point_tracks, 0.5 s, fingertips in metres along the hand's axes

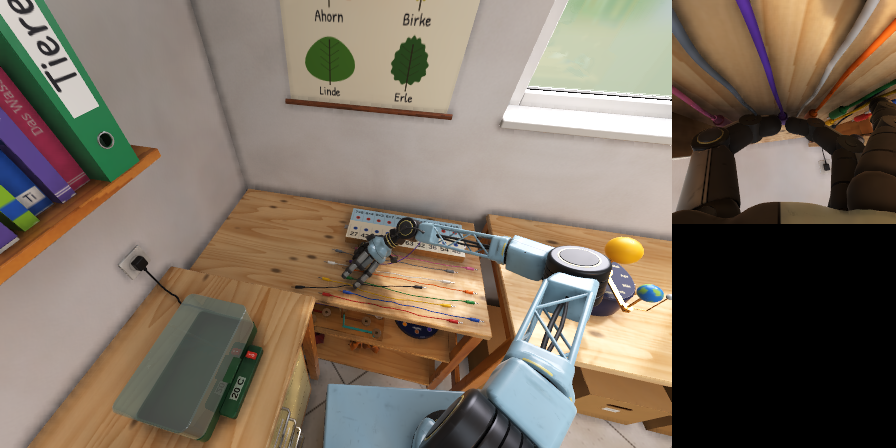R 74 154 1135, -71 48 51, -18 58 -80, 4, tips 0 -16 159, 30 113 165, 0 12 161, -30 107 171. Base. Camera 933, 0 -70 -72
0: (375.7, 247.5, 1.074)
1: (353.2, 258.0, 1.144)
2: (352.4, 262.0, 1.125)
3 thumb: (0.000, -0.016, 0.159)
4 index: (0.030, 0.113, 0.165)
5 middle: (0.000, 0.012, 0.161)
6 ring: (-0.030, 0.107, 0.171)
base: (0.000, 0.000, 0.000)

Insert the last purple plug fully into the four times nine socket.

0: (376.5, 235.2, 1.018)
1: (355.2, 247.8, 1.097)
2: (354.9, 251.6, 1.083)
3 thumb: (0.000, 0.000, 0.149)
4 index: (0.030, 0.099, 0.174)
5 middle: (0.000, -0.013, 0.144)
6 ring: (-0.030, 0.108, 0.170)
